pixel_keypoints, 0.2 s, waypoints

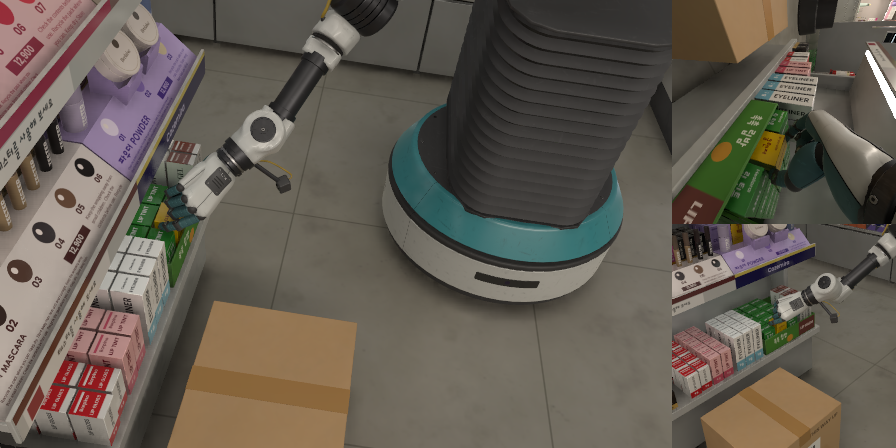R -294 -18 1149, -83 30 47, -15 69 -71, 30, tips 15 15 124, 15 76 126, 6 45 62, -10 42 56, -22 42 51. Camera 1146, 10 -71 -70

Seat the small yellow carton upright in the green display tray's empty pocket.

R385451500340468502329500498t501498500i500502500m500500500r500500500l501499500
